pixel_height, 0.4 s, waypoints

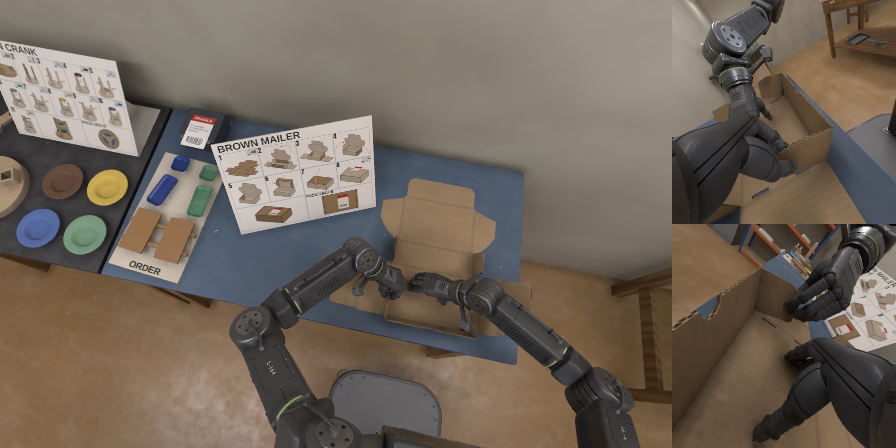R 268 1086 203, -2 100 2, -90 -3 43, 81, tips 13 -11 103, 18 89 104, 3 90 105, -10 90 102, -24 88 86. L 153 1041 194, -3 97 -24, -99 0 14, 0, tips 14 -32 105, 17 -44 105, 3 -45 106, -11 -44 102, -23 -42 92. Base. Camera 1098, 1 93 36, 100 -1 0

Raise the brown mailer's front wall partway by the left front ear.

R425295002498500497500t502503501i500501500m499502502r500500500l501500500 L388288060506501499507t501504500i501496500m500495500r500493500l500495500 B500500500
